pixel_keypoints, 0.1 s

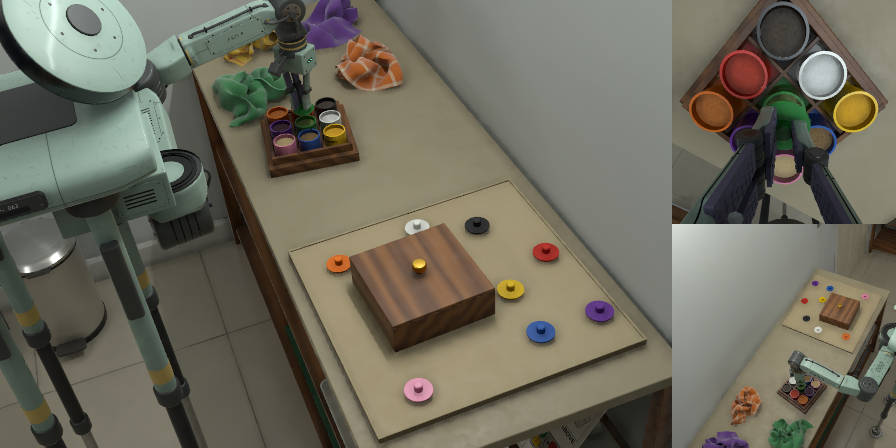R -80 -290 2125, 11 75 66, 81 31 -49, 13. Base. Camera 1290, -12 -75 -65

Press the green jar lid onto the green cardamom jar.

R458249500462313498469317501 B500500500
